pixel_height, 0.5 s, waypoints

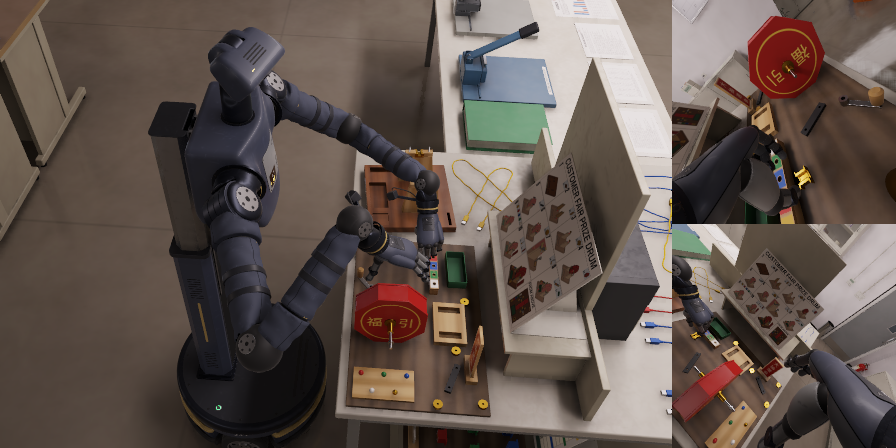R 154 1127 921, 0 100 0, 98 0 19, 96, tips 15 -12 123, 21 106 124, 4 106 125, -13 107 122, -28 104 102. L 281 1459 1262, 5 100 0, -3 0 100, 26, tips 15 -18 124, 15 -75 125, 7 -44 74, -10 -40 66, -21 -39 59. Base. Camera 1535, 1 73 69, 100 -2 0

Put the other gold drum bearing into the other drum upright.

R395272408t500500500i500500500r500500500 L419265026500495500500t500500500i500500500m500500500r500500500l500500499
